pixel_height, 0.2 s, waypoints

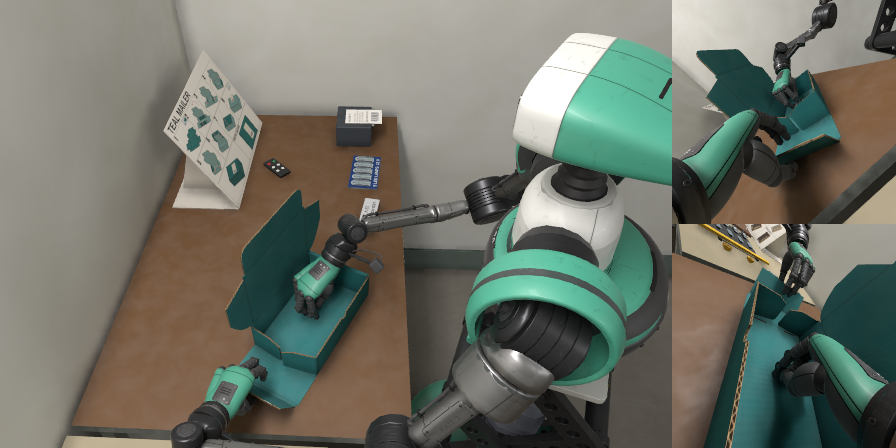R -72 1013 722, -13 98 -13, -73 -18 -66, 0, tips 16 54 118, 24 44 122, 4 46 118, -10 42 60, -22 41 54. L -180 977 517, 15 89 43, -28 46 -84, 35, tips 15 -23 124, 23 -72 125, 6 -72 125, -10 -40 66, -21 -39 60. Base. Camera 1028, -1 71 71, 100 2 0

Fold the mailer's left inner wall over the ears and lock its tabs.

R313315006500499499500t493490502i506509503m499507503r500500500l500500500 L254388047500500500502t500502500i500499500m500500500r500500500l500500500 B500500500
